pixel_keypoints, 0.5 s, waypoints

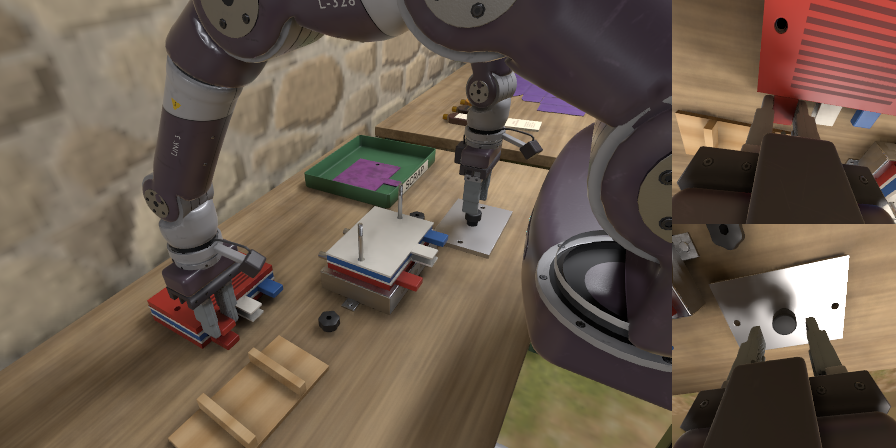R 278 -47 828, 7 83 55, 55 -49 68, 50. L -175 145 625, 7 83 55, 55 -49 67, 25. Base. Camera 1324, -6 -83 -56

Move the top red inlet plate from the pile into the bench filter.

R645379500 L350434385379545387368557410 B500500500
